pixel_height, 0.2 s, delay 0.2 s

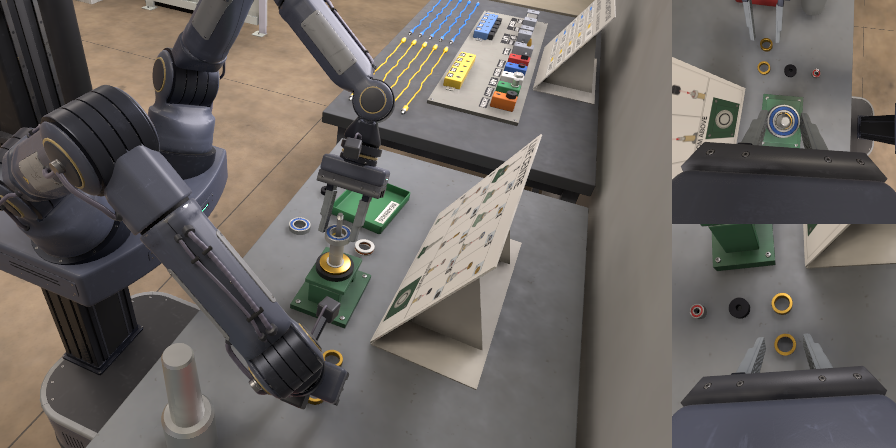R 26 708 473, 19 87 46, 92 0 -38, 54. L 53 588 696, -19 86 -46, -93 0 38, 45. Base. Camera 747, 5 64 77, 100 -8 0

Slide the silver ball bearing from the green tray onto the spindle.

R315380040 L338232152500500500490 B500500500
